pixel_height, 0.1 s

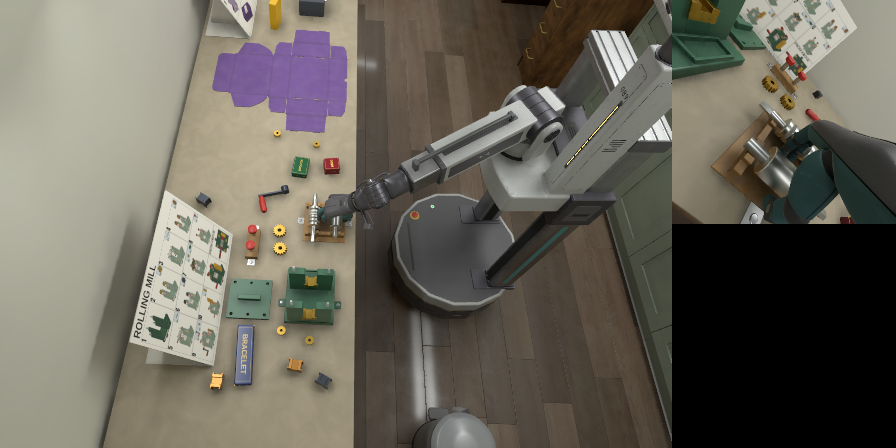R 81 1341 728, 1 99 17, -100 0 2, 53, tips 15 13 122, 23 82 123, 6 82 123, -8 30 77, -18 31 69. Base. Camera 1370, 6 88 47, 100 -6 0

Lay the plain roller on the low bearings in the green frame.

R334218028500500500499t500501500i500499500m500499500r500501501l500501502 B500500500
